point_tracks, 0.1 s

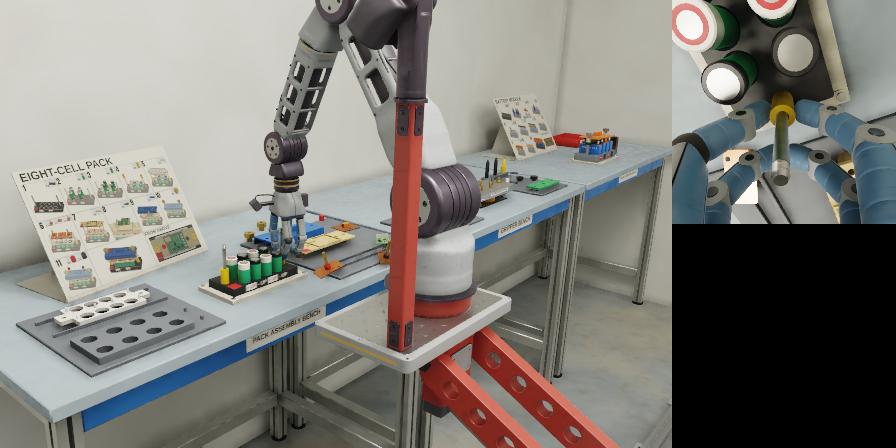R -115 63 1566, 0 95 30, -48 -26 84, 15, tips 19 -16 147, 18 15 147, -18 7 143, -18 -7 143. Base. Camera 1430, 1 -96 -29
0: (285.9, 200.9, 1.531)
1: (289.9, 251.5, 1.552)
2: (283.9, 247.2, 1.581)
3: (0.019, -0.016, 0.147)
4: (0.018, 0.015, 0.147)
5: (-0.018, 0.007, 0.143)
6: (-0.018, -0.007, 0.143)
base: (0.000, 0.000, 0.000)

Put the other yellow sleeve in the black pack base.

0: (286.0, 200.8, 1.530)
1: (290.1, 251.5, 1.551)
2: (283.9, 247.1, 1.581)
3: (0.019, -0.017, 0.146)
4: (0.018, 0.017, 0.147)
5: (-0.018, 0.009, 0.143)
6: (-0.018, -0.009, 0.143)
